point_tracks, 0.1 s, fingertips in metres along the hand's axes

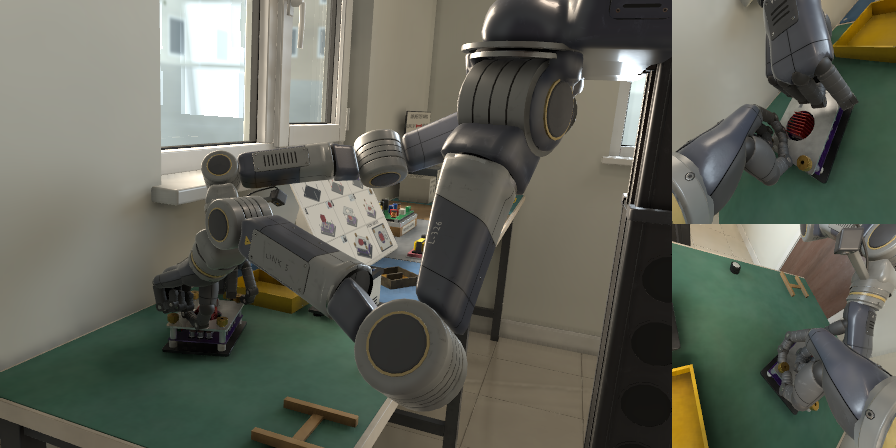R -171 135 964, -5 98 21, 29 21 -93, 0, tips 11 37 106, 27 57 108, 6 44 70, -10 40 62, -21 39 57. L -226 160 870, -14 95 27, 72 29 -63, 0, tips 18 -40 103, 21 -50 105, 7 -45 63, -10 -43 56, -22 -42 51. Base. Camera 386, 5 -98 -21
0: (236.1, 233.9, 0.939)
1: (234.2, 300.1, 0.973)
2: (235.7, 304.1, 0.954)
3 thumb: (0.011, 0.037, 0.106)
4 index: (0.027, 0.057, 0.108)
5 middle: (0.006, 0.044, 0.070)
6 ring: (-0.010, 0.040, 0.062)
7 little: (-0.021, 0.039, 0.057)
10: (194.4, 253.8, 0.837)
11: (192.6, 329.2, 0.863)
12: (185.4, 324.0, 0.876)
13 thumb: (0.018, -0.040, 0.103)
14 index: (0.021, -0.050, 0.105)
15 middle: (0.007, -0.045, 0.063)
16 ring: (-0.010, -0.043, 0.056)
17 little: (-0.022, -0.042, 0.051)
base: (0.000, 0.000, 0.000)

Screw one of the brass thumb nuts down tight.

0: (235.6, 234.5, 0.939)
1: (233.8, 300.6, 0.974)
2: (235.3, 304.7, 0.955)
3 thumb: (0.017, 0.042, 0.103)
4 index: (0.022, 0.051, 0.104)
5 middle: (0.007, 0.044, 0.069)
6 ring: (-0.010, 0.040, 0.063)
10: (194.6, 261.6, 0.841)
11: (193.4, 336.8, 0.866)
12: (186.2, 331.7, 0.879)
13 thumb: (0.018, -0.045, 0.103)
14 index: (0.021, -0.045, 0.104)
